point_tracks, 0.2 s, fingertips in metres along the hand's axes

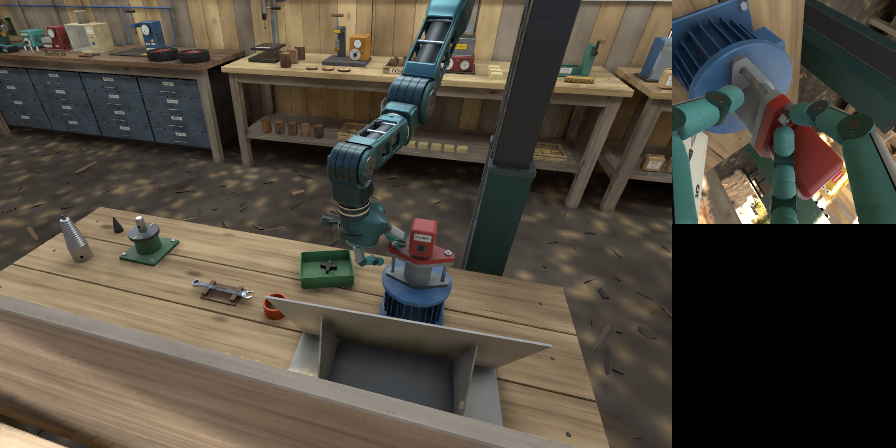R 120 41 803, 59 38 71, 60 -80 -8, 33, tips 0 -46 153, 13 7 153, -12 7 152. Base. Camera 692, -1 -83 -56
0: (360.8, 221.0, 0.717)
1: (383.4, 252.0, 0.805)
2: (398.6, 232.4, 0.801)
3 thumb: (0.000, -0.046, 0.153)
4 index: (0.013, 0.007, 0.153)
5 middle: (-0.012, 0.007, 0.152)
base: (0.000, 0.000, 0.000)

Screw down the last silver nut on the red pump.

0: (355.0, 215.3, 0.740)
1: (381.6, 250.6, 0.814)
2: (399.3, 233.6, 0.802)
3 thumb: (0.000, -0.045, 0.152)
4 index: (0.012, 0.008, 0.153)
5 middle: (-0.013, 0.007, 0.153)
